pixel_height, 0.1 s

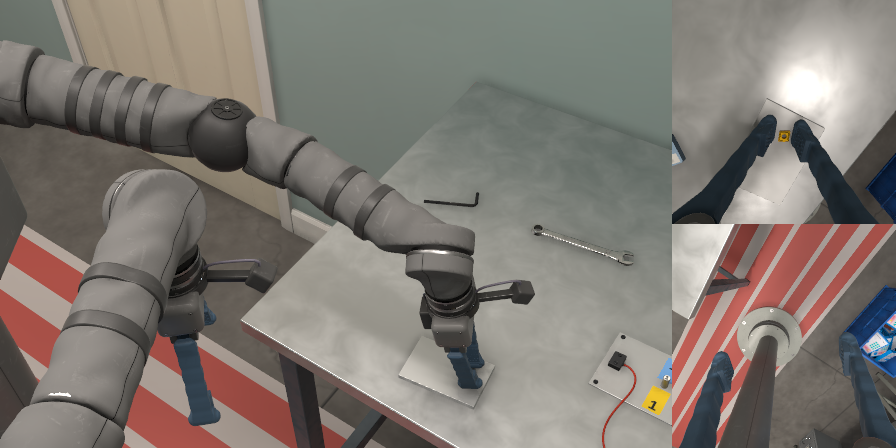R -212 797 565, 0 100 0, 13 0 -99, 124. L 124 1022 696, 19 98 -3, -20 1 -98, 19. Camera 1047, -5 71 70, 100 7 0

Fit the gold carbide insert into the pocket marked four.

L469371022500500500491
